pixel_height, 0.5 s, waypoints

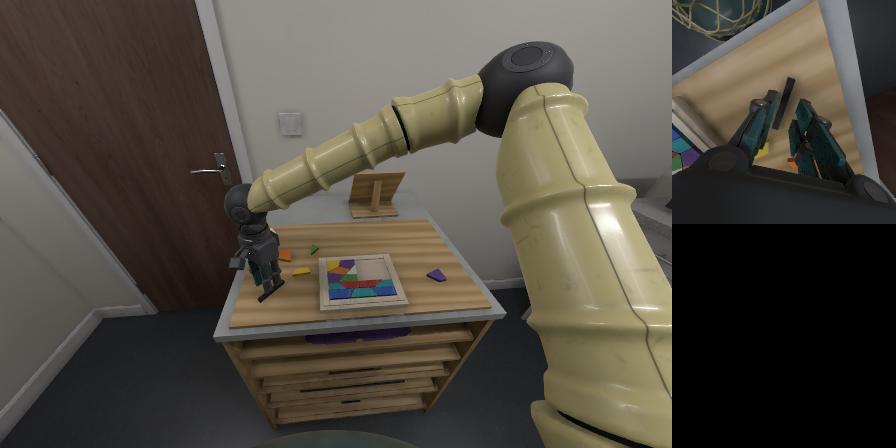R -183 466 403, 0 100 0, -79 0 61, 26. Base. Camera 532, 0 58 82, 100 0 0

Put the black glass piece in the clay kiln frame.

R269285036500500500500 B500500500
